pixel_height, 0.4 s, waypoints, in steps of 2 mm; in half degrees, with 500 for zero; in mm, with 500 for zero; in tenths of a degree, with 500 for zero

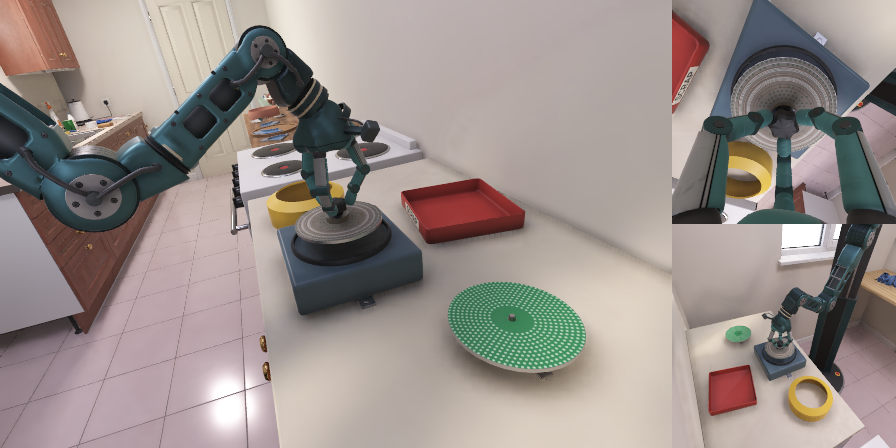R -36 233 550, 0 100 0, -95 0 -31, 32, tips 0 -24 152, 21 12 152, -21 12 152. Base. Camera 1263, -7 45 89, 99 15 0

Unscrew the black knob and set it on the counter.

R334200515500530500507t500497500i502501500m497501500 B499500500
